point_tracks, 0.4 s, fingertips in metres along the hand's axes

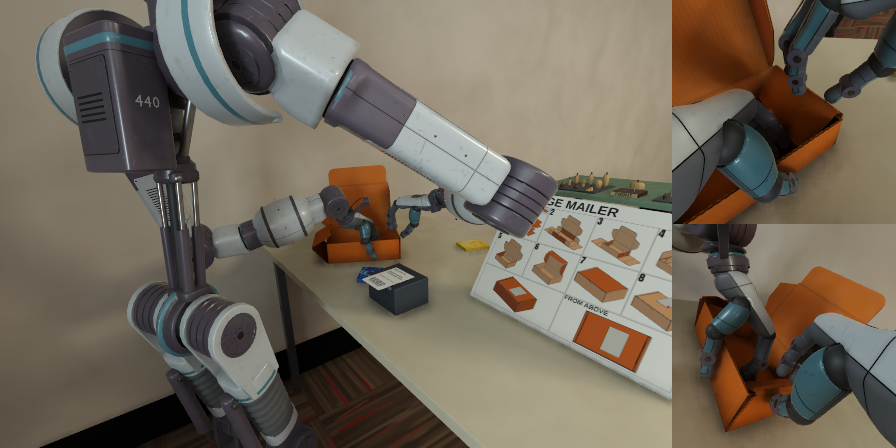R 219 17 1199, -23 79 57, -69 -55 48, 28, tips 22 34 153, 30 82 154, 6 82 155. L 136 98 1197, 40 91 10, -31 24 -92, 36, tips 22 -30 153, 29 -90 154, 6 -82 151. Base. Camera 481, -9 -95 -29
0: (409.6, 199.7, 1.131)
1: (402.7, 231.8, 1.187)
2: (392.2, 224.2, 1.210)
3 thumb: (0.022, 0.034, 0.153)
4 index: (0.030, 0.082, 0.154)
5 middle: (0.006, 0.082, 0.155)
10: (360.5, 219.6, 1.184)
11: (372.1, 253.5, 1.171)
12: (375.3, 248.5, 1.222)
13 thumb: (0.022, -0.030, 0.153)
14 index: (0.029, -0.090, 0.154)
15 middle: (0.006, -0.082, 0.151)
base: (0.000, 0.000, 0.000)

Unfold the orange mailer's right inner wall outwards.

0: (411.6, 202.5, 1.128)
1: (401.2, 232.8, 1.192)
2: (392.1, 225.0, 1.210)
3 thumb: (0.022, 0.037, 0.153)
4 index: (0.030, 0.081, 0.154)
5 middle: (0.006, 0.080, 0.155)
10: (358.3, 222.5, 1.167)
11: (374.7, 255.4, 1.156)
12: (374.8, 248.5, 1.222)
13 thumb: (0.022, -0.024, 0.153)
14 index: (0.029, -0.093, 0.154)
15 middle: (0.006, -0.093, 0.154)
